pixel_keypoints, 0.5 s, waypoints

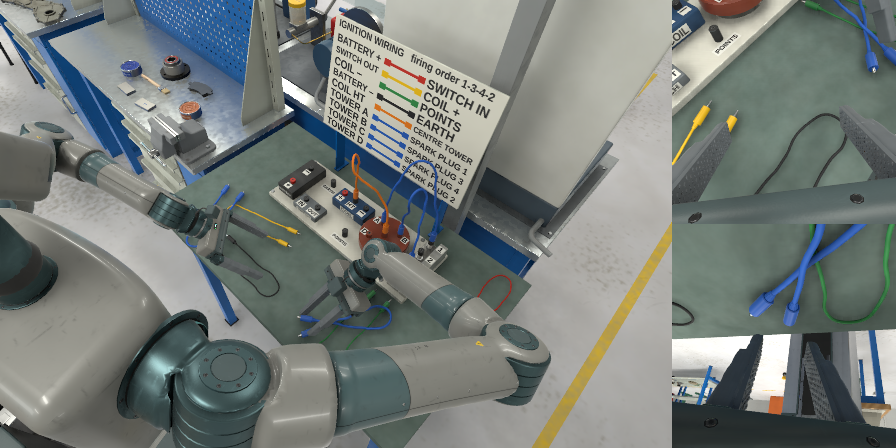R -64 237 1001, -64 65 42, 39 74 -55, 46. L -204 80 1094, 70 43 57, 0 80 -60, 119. Base. Camera 1005, 1 -61 -80

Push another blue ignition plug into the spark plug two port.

R504604502467629499477663499 L385516501 B500500500
